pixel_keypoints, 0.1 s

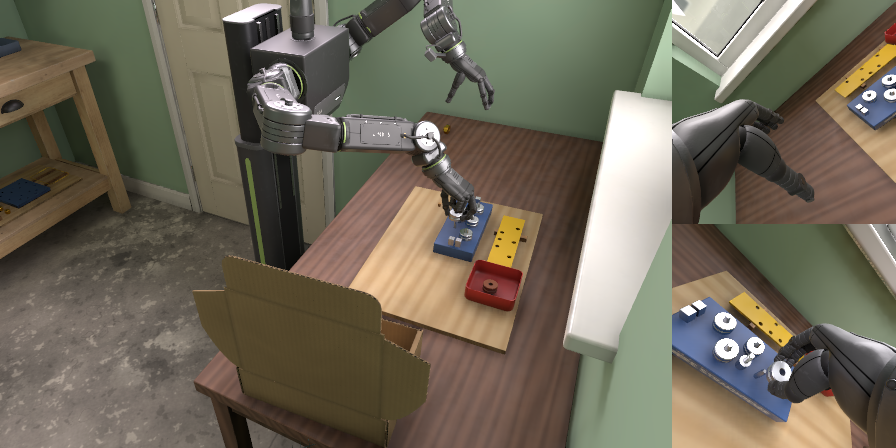R 277 -25 1160, 3 81 59, 89 24 -37, 22, tips 12 22 104, 20 55 105, 4 57 105, -8 36 47, -18 35 43. L 336 -310 1284, 3 80 60, -90 -24 37, 81, tips 13 10 103, 18 -89 104, 3 -90 105, -11 -90 102, -24 -88 86. Base. Camera 770, -3 -80 -60

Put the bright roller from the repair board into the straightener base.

R625412507613477505625480510t503522493i498487496m500491497r500500500l501499501 L636248500611313500649322500 B500500500
